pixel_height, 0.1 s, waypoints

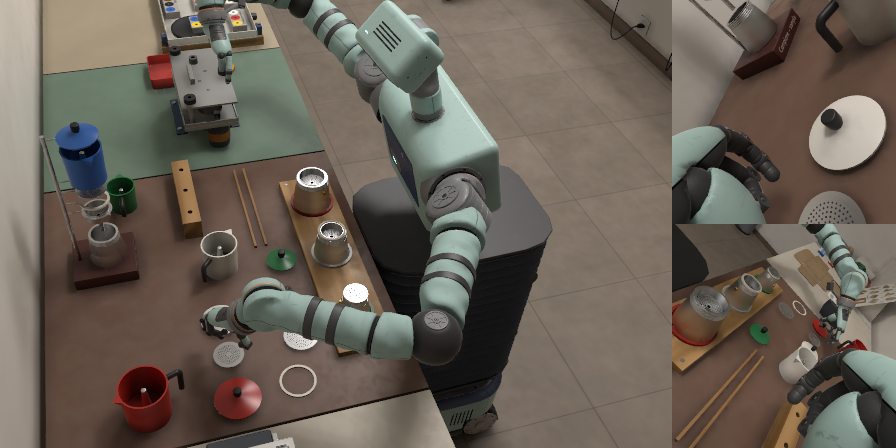R -218 926 1414, 0 100 0, 27 -1 -96, 40, tips 13 4 97, 13 75 97, 6 37 62. L -164 1129 812, 0 100 0, 91 0 -41, 36, tips 13 -6 94, 13 -73 95, 5 -37 62. Base. Camera 1177, 3 70 71, 100 -4 0

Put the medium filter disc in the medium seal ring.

R219067256501509500499t500501499i500500500m500500500 L225339048500501500501t500500500i500500500m500500500 B500500500
